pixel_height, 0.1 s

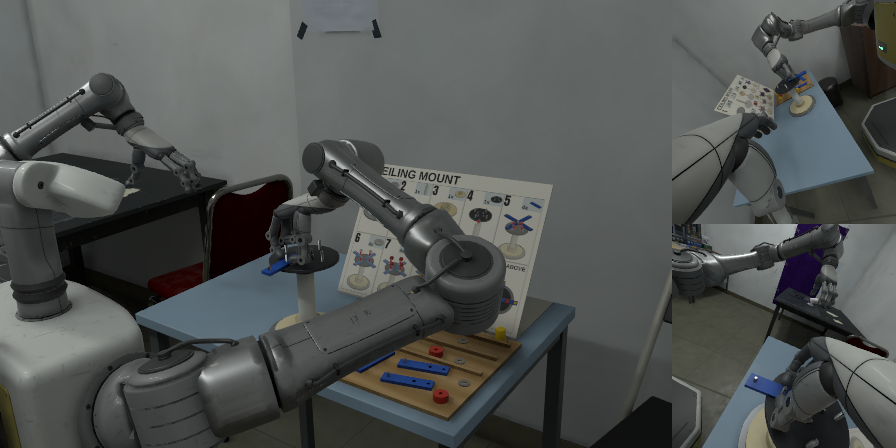R -110 443 1146, -21 97 -11, -73 -8 68, 6, tips 17 35 122, 19 66 124, 7 49 68, -11 46 60. L -412 377 1430, 0 100 0, -93 0 38, 104, tips 6 35 118, 25 -136 118, 7 -137 118, -12 -138 114. Base. Camera 611, -1 31 95, 100 5 0

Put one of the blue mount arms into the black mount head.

R286260168500500500498m500500501r499500501 L157191234t500500500m500500500r500500500 B500500500
